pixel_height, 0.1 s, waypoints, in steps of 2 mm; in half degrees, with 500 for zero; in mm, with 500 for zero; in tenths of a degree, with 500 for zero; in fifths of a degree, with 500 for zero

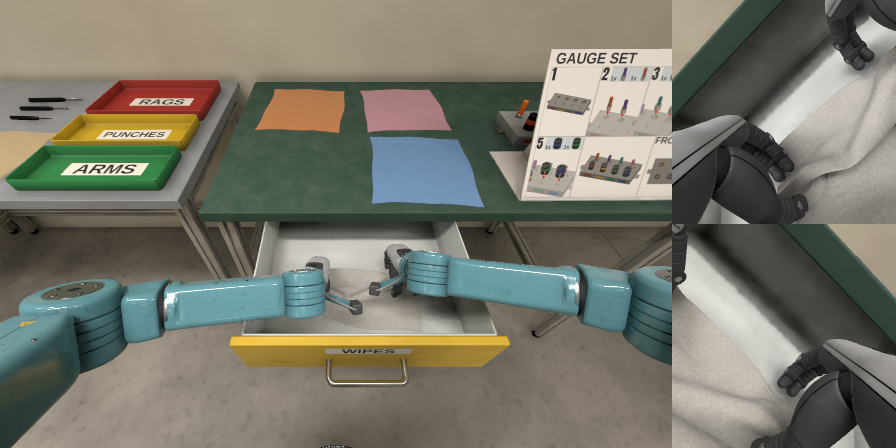R 134 600 356, -1 100 1, -2 -1 100, 60, tips 15 8 124, 21 83 126, 4 83 125. L -34 600 323, 0 100 2, -1 2 -100, 27, tips 16 -27 124, 21 -70 125, 4 -69 125. Base. Head 0 49. Camera 1311, 0 75 66, 100 0 0

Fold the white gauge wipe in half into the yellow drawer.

R391277354501500499496t500504500i500500500m500500500 L320290354500500499501t500502500i500500500m500501500 E498500
